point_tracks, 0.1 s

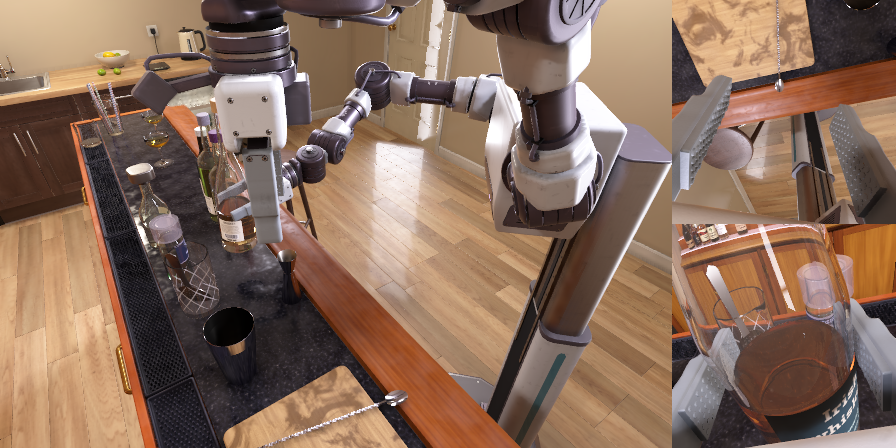R -241 -39 874, -80 47 -38, -59 -47 65, 77. L -65 -14 398, 2 82 57, -9 -57 82, 73. Camera 647, -2 -81 -59
0: (272.6, 182.2, 0.919)
1: (235.4, 215.6, 0.842)
2: (217.6, 196.2, 0.905)
10: (254.7, 88.4, 0.330)
11: (272.7, 186.1, 0.436)
12: (268.2, 236.6, 0.360)

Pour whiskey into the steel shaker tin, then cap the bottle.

0: (271.9, 189.6, 0.948)
1: (233.6, 221.2, 0.877)
2: (219.4, 203.5, 0.937)
10: (255.2, 89.0, 0.329)
11: (273.1, 186.5, 0.436)
12: (268.7, 237.2, 0.360)
